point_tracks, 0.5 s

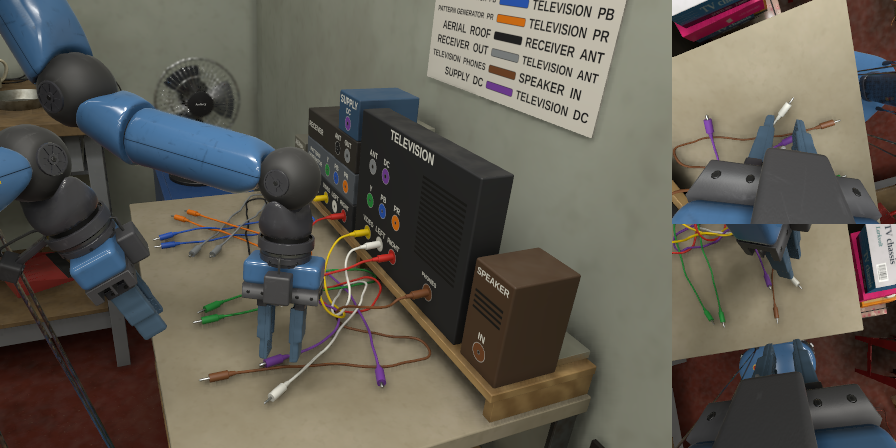R -223 111 667, 35 76 54, 38 42 -83, 27. L -72 160 725, -7 96 26, -99 -10 10, 28. Base. Camera 1308, 5 -90 -43
0: (89.7, 241.1, 0.602)
1: (146.4, 305.6, 0.687)
2: (150.4, 327.2, 0.648)
10: (284.3, 259.1, 0.694)
11: (261.5, 344.2, 0.727)
12: (298.0, 348.8, 0.722)
base: (0.000, 0.000, 0.000)

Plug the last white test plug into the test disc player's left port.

0: (89.5, 240.9, 0.602)
1: (146.2, 305.4, 0.687)
2: (150.2, 326.9, 0.648)
10: (283.4, 263.5, 0.685)
11: (260.3, 348.5, 0.721)
12: (296.7, 354.3, 0.714)
